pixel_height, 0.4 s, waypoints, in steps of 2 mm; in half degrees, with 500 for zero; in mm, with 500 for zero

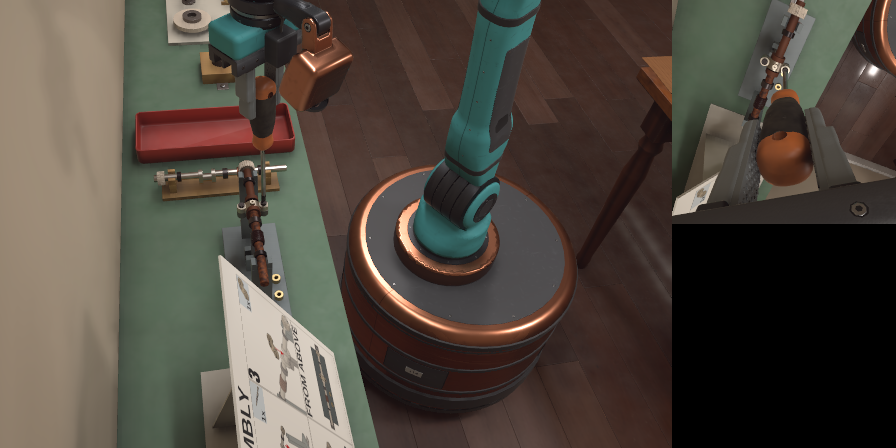R -54 506 636, 0 100 0, 67 0 74, 31. Camera 1684, 6 75 66, 100 -8 0

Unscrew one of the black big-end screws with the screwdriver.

R261096591500584499469
